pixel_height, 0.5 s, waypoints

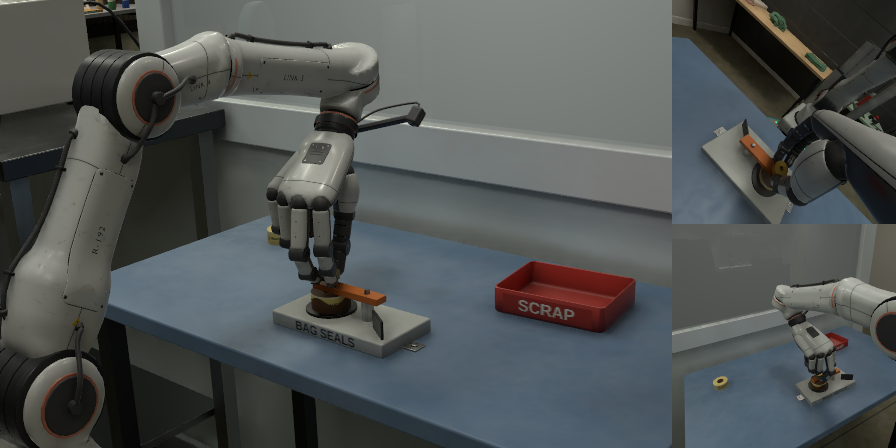R -34 483 1309, 0 100 0, -47 0 -88, 21, tips 21 44 177, 34 86 178, 8 88 177, -14 57 93, -30 55 84. Base. Camera 569, -2 30 95, 100 5 0

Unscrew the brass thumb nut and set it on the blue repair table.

R328267086500423501482t502524493i498490496m500490496r500500492l501501493
